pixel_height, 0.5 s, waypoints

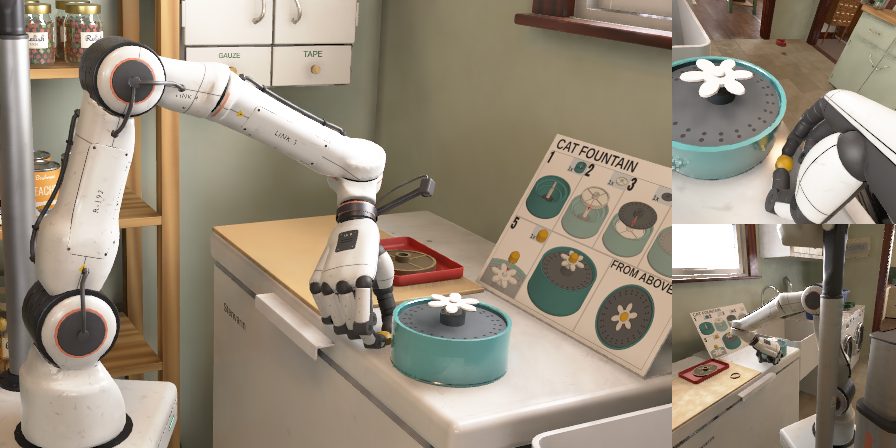R 99 599 1401, 32 94 -13, -38 0 -93, 8, tips 25 45 154, 25 86 156, 9 61 102, -14 57 90, -30 56 81. Base. Camera 596, 1 28 96, 100 -4 0

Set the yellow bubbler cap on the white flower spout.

R386308055500499500492t500502500i500498500m500501491r500501494l500502494 B500500500
